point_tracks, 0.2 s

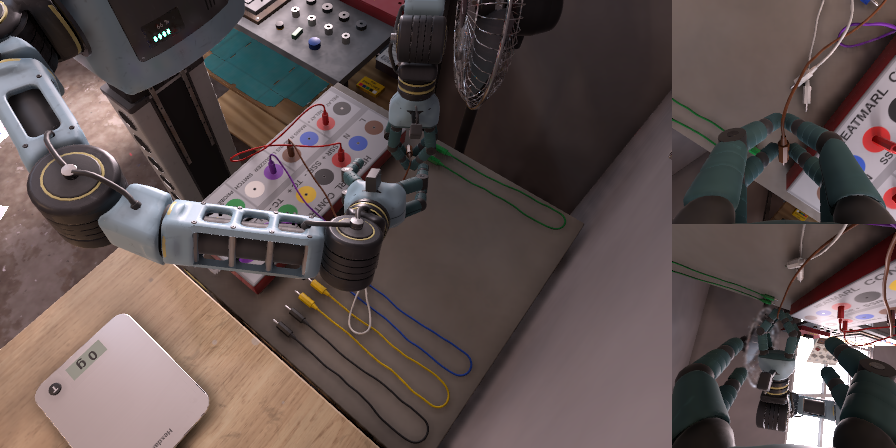R 83 -71 705, 30 -47 83, -95 -12 28, 85, tips 19 -50 131, 19 50 131, -19 50 131, -19 -50 131. L 135 -125 834, 4 67 74, -99 -5 10, 0, tips 18 3 132, 19 -7 132, -19 -12 131, -19 11 131. Base. Camera 751, -4 -49 -87
0: (370.1, 212.3, 0.606)
1: (422.2, 180.4, 0.690)
2: (356.0, 174.2, 0.719)
3: (0.019, -0.050, 0.131)
4: (0.019, 0.050, 0.131)
5: (-0.019, 0.050, 0.131)
6: (-0.019, -0.050, 0.131)
10: (414.1, 98.1, 0.746)
11: (402.9, 155.0, 0.835)
12: (413.9, 155.4, 0.833)
13: (0.018, 0.003, 0.132)
14: (0.019, -0.007, 0.132)
15: (-0.019, -0.012, 0.131)
16: (-0.019, 0.011, 0.131)
base: (0.000, 0.000, 0.000)

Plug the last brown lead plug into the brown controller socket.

0: (371.9, 209.0, 0.612)
1: (423.2, 177.8, 0.697)
2: (357.7, 171.7, 0.726)
5: (-0.019, 0.051, 0.132)
10: (410.0, 70.5, 0.726)
11: (399.5, 141.5, 0.788)
12: (411.3, 142.4, 0.784)
13: (0.018, -0.010, 0.125)
14: (0.019, 0.012, 0.122)
15: (-0.019, 0.004, 0.124)
16: (-0.019, -0.004, 0.124)
